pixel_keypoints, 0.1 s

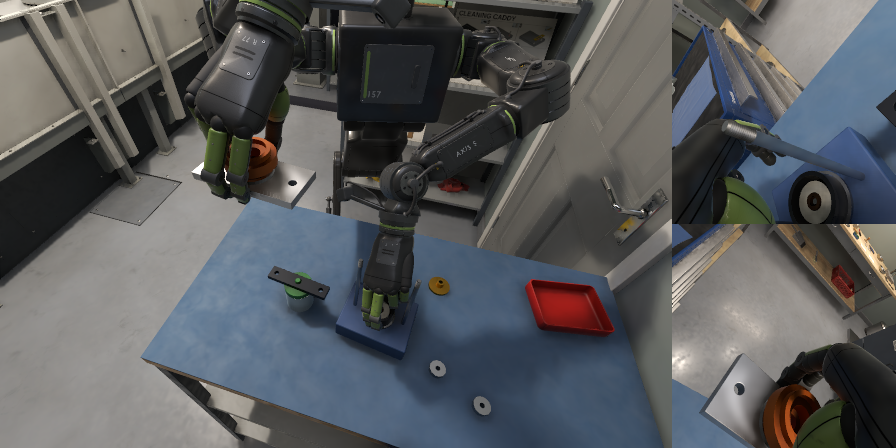R -93 -59 362, -17 61 77, -39 68 -62, 53, tips 15 12 125, 24 80 125, 6 80 125, -10 43 56, -22 42 51. L 86 140 601, 15 72 68, 39 -67 63, 86, tips 15 4 124, 24 -97 125, 6 -97 125, -10 -40 66, -21 -39 59. Base. Camera 639, 2 -67 -74

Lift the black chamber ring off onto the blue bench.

R413262498431398486402444512t500516498i499493499m500492498r500500500l501499501 L540551507552581503536647509t500493500i500506500m500506500r500500500l501500500 B500500500
